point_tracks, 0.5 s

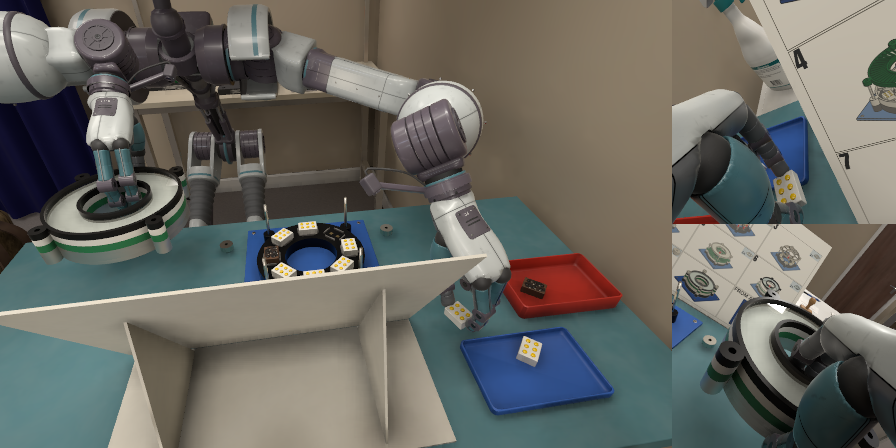R -358 -58 677, 4 89 46, 14 45 -88, 48, tips 21 24 153, 33 91 155, 9 92 154. L 184 124 557, 8 81 58, -49 -48 73, 17, tips 21 -32 153, 23 -83 155, 9 -55 80. Base. Camera 482, -2 -81 -59
0: (113.2, 122.5, 0.622)
1: (139.8, 183.8, 0.707)
2: (127.3, 197.9, 0.647)
3: (0.021, 0.024, 0.153)
4: (0.033, 0.091, 0.155)
5: (0.009, 0.092, 0.154)
10: (470.5, 244.2, 0.487)
11: (451.3, 299.9, 0.571)
12: (469.6, 315.9, 0.544)
13: (0.021, -0.032, 0.153)
14: (0.023, -0.083, 0.155)
15: (0.009, -0.055, 0.080)
base: (0.000, 0.000, 0.000)

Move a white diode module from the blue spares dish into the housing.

0: (113.1, 121.1, 0.623)
1: (138.1, 184.5, 0.699)
2: (128.2, 195.0, 0.652)
3: (0.024, 0.059, 0.144)
4: (0.032, 0.073, 0.151)
5: (0.008, 0.074, 0.148)
10: (394.6, 201.8, 0.554)
11: (392.9, 258.5, 0.633)
12: (402.7, 264.6, 0.619)
13: (0.023, -0.045, 0.150)
14: (0.025, -0.069, 0.152)
15: (0.009, -0.055, 0.079)
